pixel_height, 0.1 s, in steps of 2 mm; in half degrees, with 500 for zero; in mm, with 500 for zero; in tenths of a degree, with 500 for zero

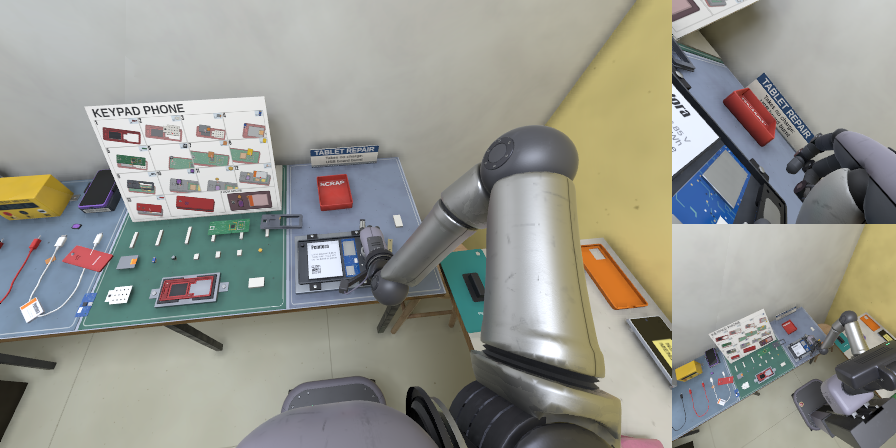R 70 591 356, -5 88 47, -10 -47 88, 30, tips 13 9 92, 13 66 91, 5 37 62, -8 34 56. Base. Camera 1442, 0 82 57, 100 0 0

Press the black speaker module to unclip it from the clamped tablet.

R362238428509500502495t500504498i500500500m500500500r500500500 B500500500
